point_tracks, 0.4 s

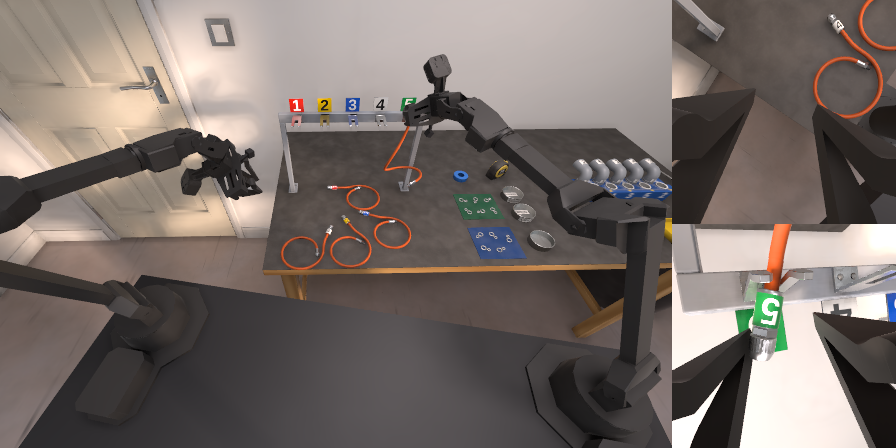R 206 -310 764, -34 -35 87, -91 37 -20, 40. L -204 -98 712, 35 30 89, 36 83 -42, 39. Camera 1504, 0 -66 -75
0: (439.8, 109.4, 0.660)
1: (419.7, 106.4, 0.770)
2: (401.1, 112.6, 0.758)
10: (221.1, 161.1, 0.606)
11: (257.5, 193.5, 0.700)
12: (252.0, 175.6, 0.725)

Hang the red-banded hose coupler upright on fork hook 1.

0: (449.2, 111.6, 0.637)
1: (427.3, 108.9, 0.748)
2: (408.2, 115.3, 0.736)
10: (237.5, 162.6, 0.632)
11: (269.6, 195.3, 0.724)
12: (265.0, 177.8, 0.750)
